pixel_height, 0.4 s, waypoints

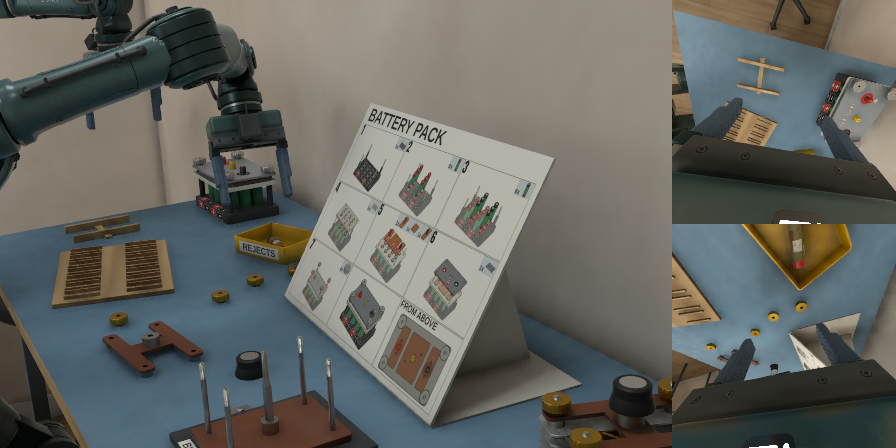R -141 359 1345, 14 91 -38, 94 0 33, 86. L -397 283 1632, 0 100 -1, 89 1 46, 110. Base. Camera 485, -2 29 96, 100 5 0

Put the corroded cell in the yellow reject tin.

R251189139499500501524 L123117202 B500500500
